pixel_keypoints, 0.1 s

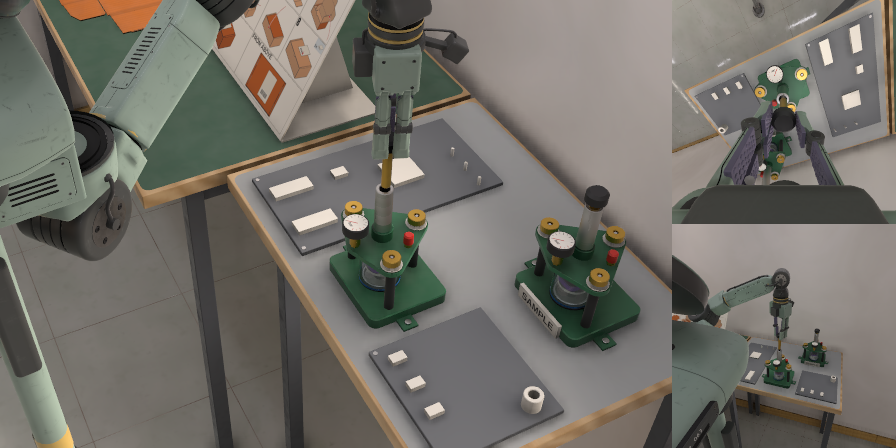R 66 -111 1181, -1 72 70, -7 -70 71, 28. Base. Camera 1005, 1 -72 -69

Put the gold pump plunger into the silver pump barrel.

R557253504553388506550357501 B500500500
